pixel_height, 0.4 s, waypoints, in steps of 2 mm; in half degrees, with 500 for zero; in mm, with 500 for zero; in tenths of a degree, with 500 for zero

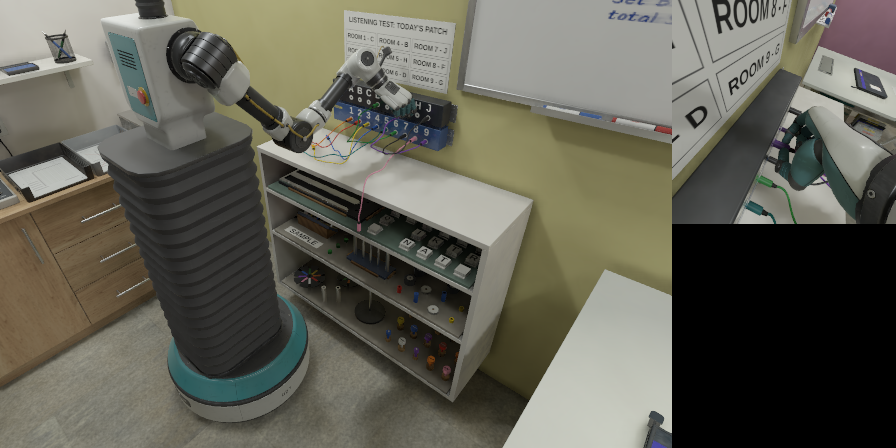R 207 513 1308, 25 92 30, 77 0 -64, 0, tips 17 36 106, 18 56 109, 6 45 62, -10 43 56, -22 42 50. Base. Camera 1549, -2 58 81, 100 3 0

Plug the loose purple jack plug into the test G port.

R402115518500500499501t500499500i500501500m500500501r499500499l500500500 B500500500
